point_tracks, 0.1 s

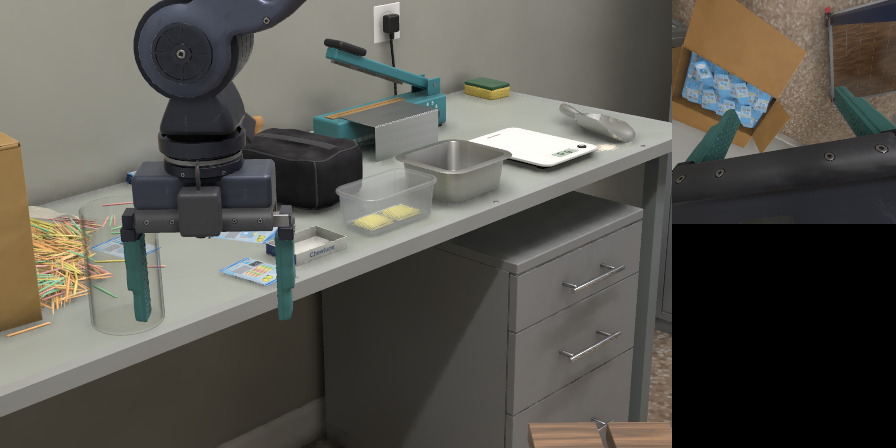R -104 68 949, 3 94 35, 100 -2 -3, 110. Camera 648, -3 -94 -35
0: (203.2, 167.5, 0.908)
1: (136.5, 303.7, 0.952)
2: (289.2, 301.7, 0.947)

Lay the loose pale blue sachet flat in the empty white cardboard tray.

0: (206.2, 163.7, 0.959)
1: (144.4, 294.5, 1.000)
2: (285.6, 289.7, 1.002)
